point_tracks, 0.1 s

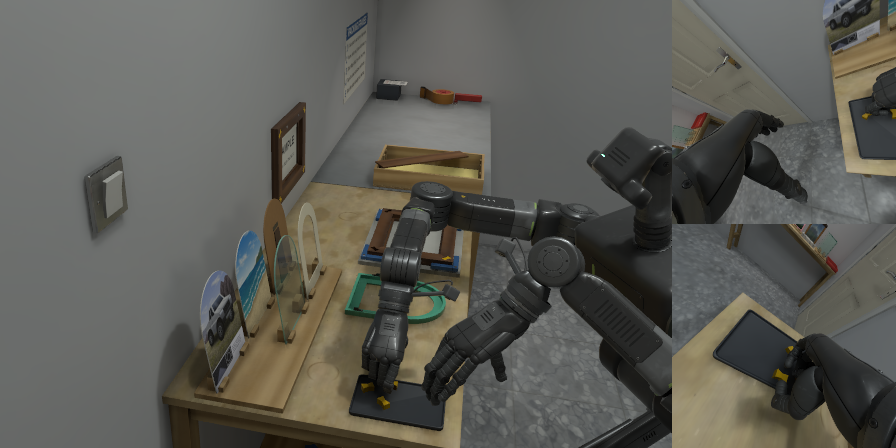R 104 303 1201, -3 90 44, -27 41 -87, 11, tips 17 28 107, 17 66 108, 7 44 74, -10 40 66, -21 39 59. L 192 232 939, -3 90 43, 96 -9 25, 96, tips 15 12 123, 21 -106 124, 4 -106 125, -13 -107 122, -28 -104 102. Base. Camera 804, 3 -90 -43
0: (394.3, 330.5, 1.148)
1: (391.3, 377.5, 1.214)
2: (388.1, 387.9, 1.187)
3: (0.017, 0.028, 0.107)
4: (0.017, 0.066, 0.108)
5: (0.007, 0.044, 0.074)
6: (-0.010, 0.040, 0.066)
7: (-0.021, 0.039, 0.059)
10: (474.8, 311.7, 0.887)
11: (499.6, 373.6, 0.954)
12: (428.4, 385.7, 0.924)
13: (0.015, 0.012, 0.123)
14: (0.021, -0.106, 0.124)
15: (0.004, -0.106, 0.125)
16: (-0.013, -0.107, 0.122)
17: (-0.028, -0.104, 0.102)
base: (0.000, 0.000, 0.000)

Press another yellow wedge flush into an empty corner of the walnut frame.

0: (394.3, 332.4, 1.150)
1: (390.9, 380.3, 1.213)
2: (388.5, 388.4, 1.192)
3: (0.017, 0.033, 0.107)
4: (0.018, 0.060, 0.108)
10: (474.6, 311.7, 0.887)
11: (499.5, 373.6, 0.954)
12: (428.3, 385.7, 0.924)
